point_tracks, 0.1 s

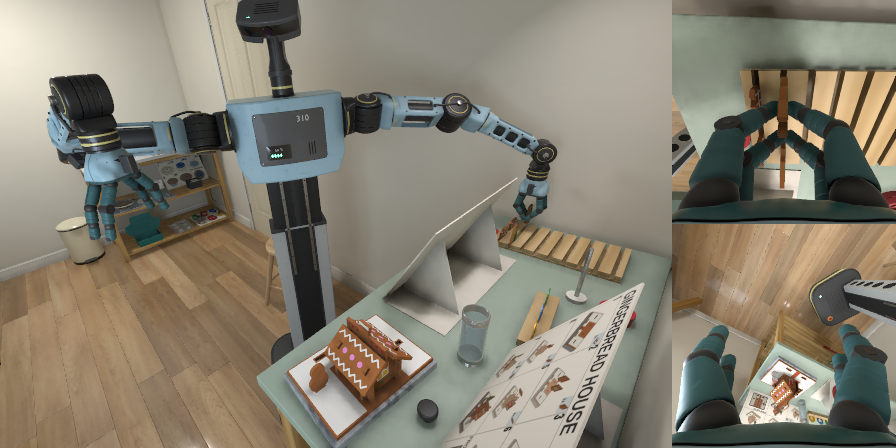R -400 -14 633, 8 89 45, 27 -46 85, 112, tips 19 -66 131, 19 66 131, -19 66 131, -19 -66 131. L 657 -31 1110, 7 88 47, 70 29 -65, 2, tips 19 9 131, 19 -10 131, -19 -5 130, -19 6 130. Base. Camera 606, -8 -89 -45
0: (106.3, 155.8, 0.579)
1: (101.1, 232.2, 0.577)
2: (155.6, 202.4, 0.689)
3: (0.019, -0.066, 0.131)
4: (0.019, 0.066, 0.131)
5: (-0.019, 0.066, 0.131)
6: (-0.019, -0.066, 0.131)
10: (534.3, 181.1, 1.053)
11: (530.0, 214.9, 1.103)
12: (523.1, 213.1, 1.117)
13: (0.019, 0.009, 0.131)
14: (0.019, -0.010, 0.131)
15: (-0.019, -0.005, 0.130)
16: (-0.019, 0.006, 0.130)
base: (0.000, 0.000, 0.000)

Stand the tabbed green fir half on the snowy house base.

0: (106.1, 155.8, 0.578)
1: (101.1, 232.3, 0.577)
2: (155.5, 202.4, 0.689)
10: (541.3, 178.5, 1.013)
11: (536.0, 213.7, 1.063)
12: (529.7, 211.8, 1.077)
13: (0.019, 0.000, 0.127)
14: (0.019, 0.004, 0.125)
15: (-0.019, 0.005, 0.124)
16: (-0.019, -0.004, 0.125)
